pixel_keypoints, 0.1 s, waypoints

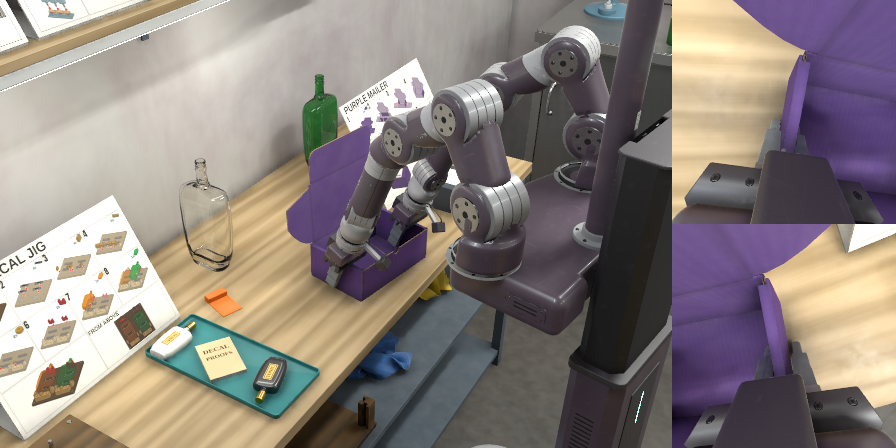R 154 33 1967, -27 66 70, 68 -39 62, 24. L -1 124 1825, -25 67 70, 68 -40 62, 13. Base. Camera 1882, -1 -85 -53

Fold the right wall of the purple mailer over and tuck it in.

R577478503556529505564520502 L512533502501580500495585504 B500500500
